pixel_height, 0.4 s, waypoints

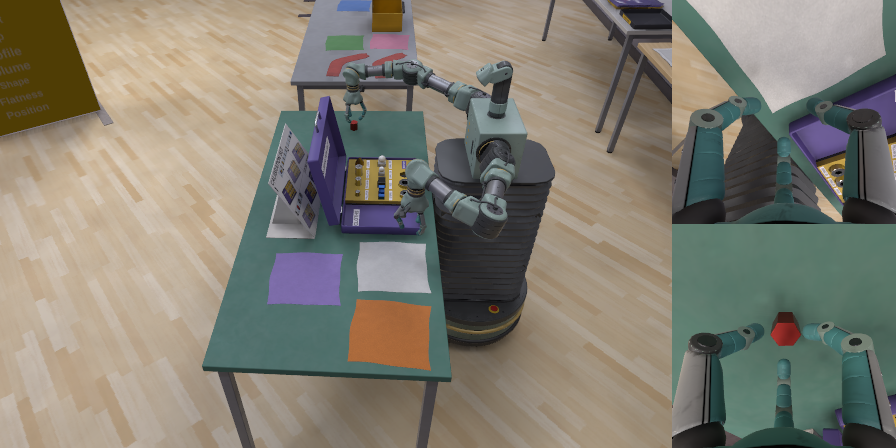R 41 1289 2283, 0 100 0, 44 0 -90, 51, tips 0 -34 146, 28 16 146, -29 17 146. L 232 1223 1382, 0 100 0, -100 0 8, 59, tips 0 37 147, 33 -19 146, -33 -19 146. Base. Camera 1354, -2 66 75, 100 4 0

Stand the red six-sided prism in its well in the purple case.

R353122035499498500501t500500501i501500500m500501500 L412225131500500500501t500500500i500500500m500500500 B500500500
